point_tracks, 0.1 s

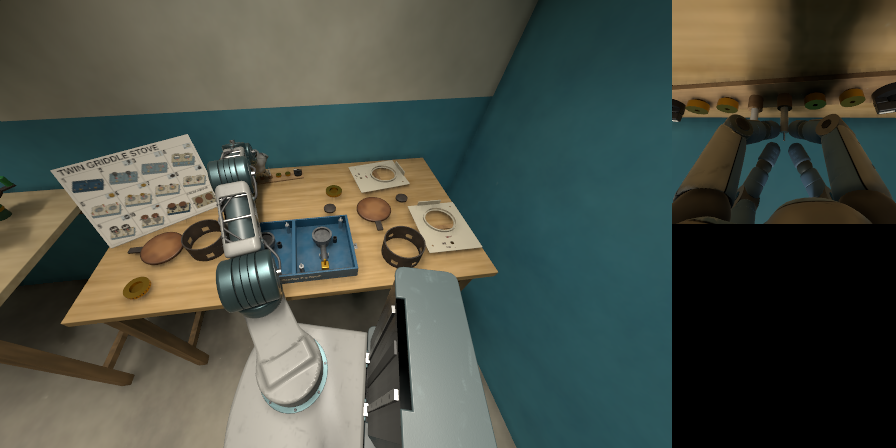R -360 -266 1090, -9 -6 99, -76 -64 -10, 23, tips 0 -20 158, 21 0 158, 0 22 157, -20 0 158. Base. Head -83 49. Camera 714, 0 -66 -75
0: (251.8, 161.2, 0.971)
1: (262.3, 169.5, 1.092)
2: (255.1, 163.6, 1.088)
3: (0.000, -0.020, 0.158)
4: (0.021, 0.000, 0.158)
5: (0.000, 0.022, 0.157)
6: (-0.020, 0.000, 0.158)
base: (0.000, 0.000, 0.000)
head: (-1.440, 0.851)

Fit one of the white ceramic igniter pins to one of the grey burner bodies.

0: (251.6, 161.6, 0.970)
1: (261.3, 169.2, 1.091)
2: (256.0, 164.8, 1.088)
3: (0.000, -0.013, 0.158)
4: (0.015, 0.000, 0.158)
5: (0.000, 0.017, 0.157)
6: (-0.014, 0.000, 0.158)
